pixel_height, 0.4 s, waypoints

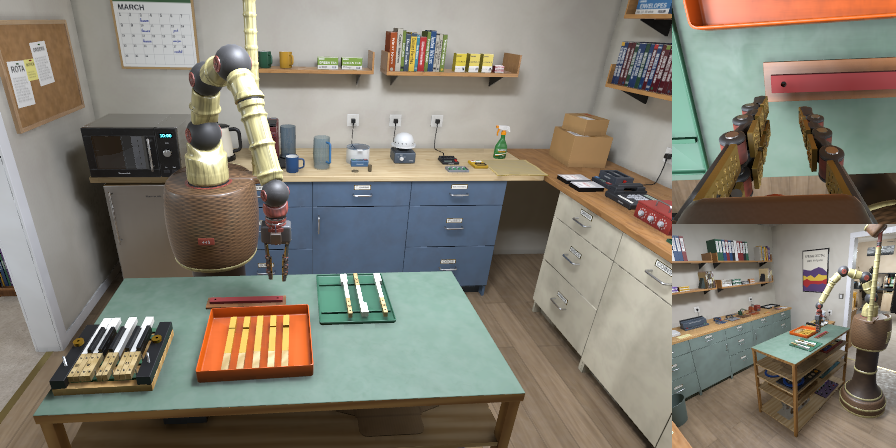R -174 749 1218, -1 100 0, -100 -1 -9, 30. Base. Camera 853, 1 42 91, 100 -2 0

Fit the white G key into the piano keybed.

R322263103500501499500 B500500500
